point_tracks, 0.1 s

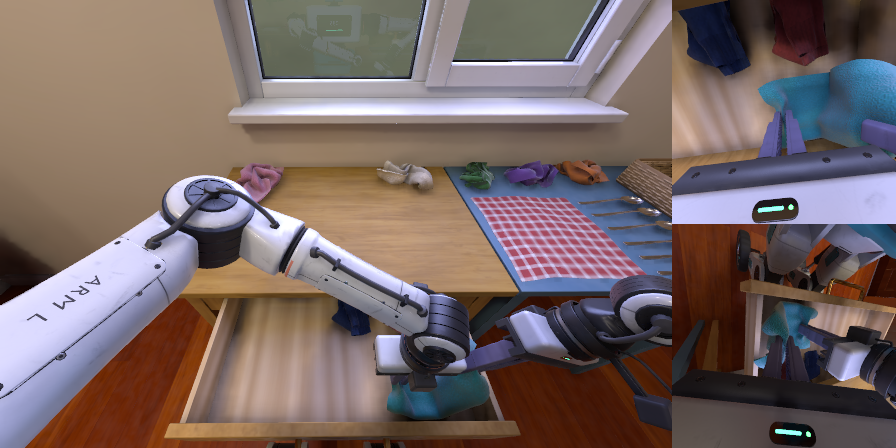R 233 255 419, -47 63 62, -88 -34 -33, 7. L 127 308 470, 0 70 71, 100 1 0, 8. Base. Head 0 45. Camera 1287, 0 -71 -71
0: (530.6, 344.6, 0.344)
1: (469.6, 365.5, 0.424)
2: (459.1, 363.5, 0.415)
10: (412.3, 358.3, 0.385)
11: (405.0, 375.5, 0.470)
12: (391.0, 375.5, 0.470)
base: (0.000, 0.000, 0.000)
head: (-0.001, 0.785)

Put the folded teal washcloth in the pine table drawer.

0: (530.9, 344.7, 0.344)
1: (469.2, 365.5, 0.423)
2: (459.8, 363.6, 0.415)
10: (407.5, 357.2, 0.384)
11: (409.4, 375.2, 0.468)
12: (380.0, 375.2, 0.469)
